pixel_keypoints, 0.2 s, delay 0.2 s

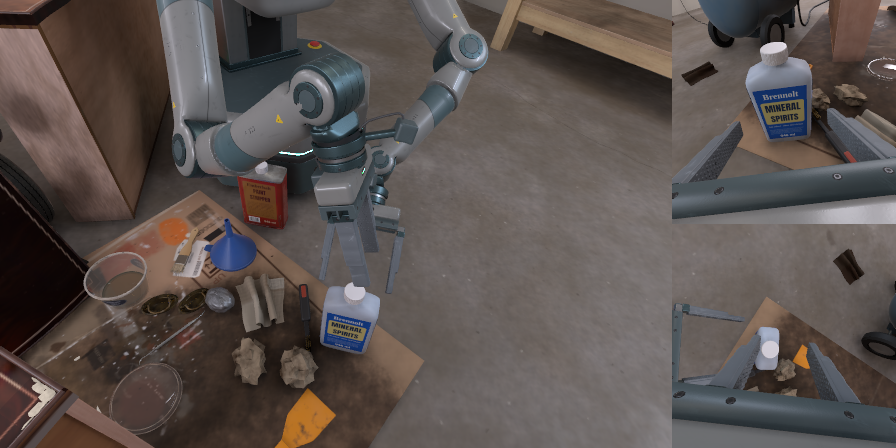R 47 57 549, 22 83 51, -26 56 -79, 70. L 41 118 733, -20 96 -21, -98 -19 6, 128. Camera 748, 8 -66 -74

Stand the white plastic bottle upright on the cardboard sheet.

done
